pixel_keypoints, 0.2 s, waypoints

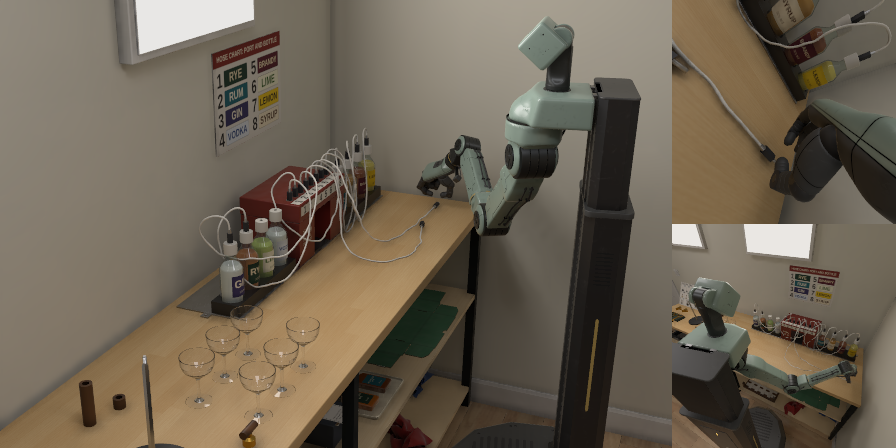R 355 -98 3221, 18 70 70, -91 -15 39, 12, tips 22 34 129, 23 79 130, 7 53 90, -13 49 80. Base. Camera 1125, 0 -93 -37

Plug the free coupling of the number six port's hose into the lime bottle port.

R596423501602462502596460501t500500500i500500500m500500500r500500500 B500500500
